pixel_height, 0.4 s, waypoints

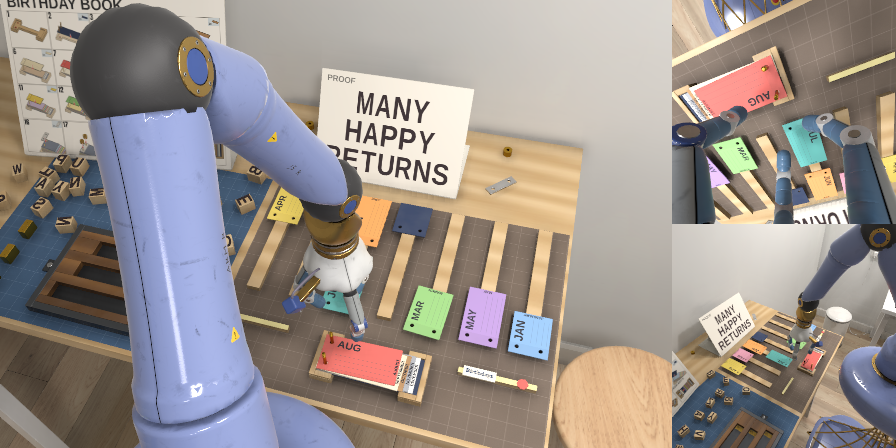R -50 822 508, -1 100 2, -37 -2 93, 63, tips 0 -54 146, 28 16 147, -28 16 147. Base. Camera 896, -6 78 62, 100 7 0

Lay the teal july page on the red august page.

R334278074499434499499t500500500i501501501m500500500 B500500500
